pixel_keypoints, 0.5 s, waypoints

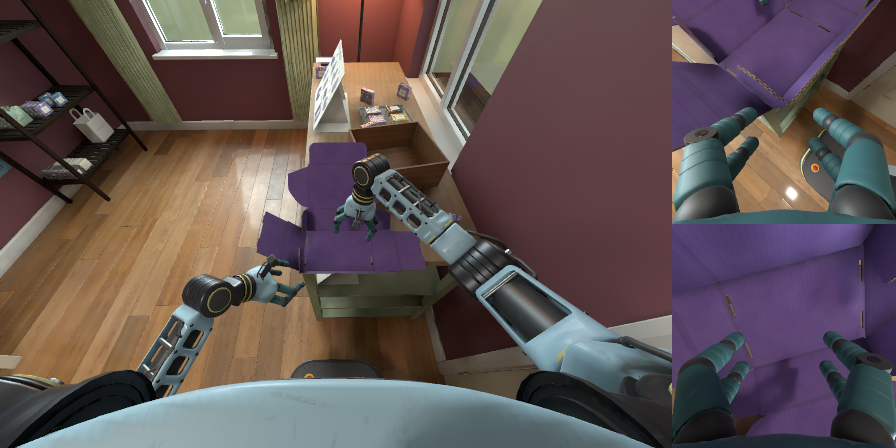R 54 17 689, -12 63 76, -97 -25 5, 82, tips 18 -49 131, 19 49 131, -19 49 131, -19 -49 131. L -129 150 611, 49 7 87, 64 65 -42, 58, tips 18 38 131, 19 -36 131, -19 -37 131, -19 36 131. Base. Head 0 54. Camera 1477, 0 -58 -81

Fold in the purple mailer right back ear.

R556457510548514487524486503t500500500i500500500m500499500r500500500 L436534462466573466451536479t500499500i500498500m500499500r500501500 B500500500
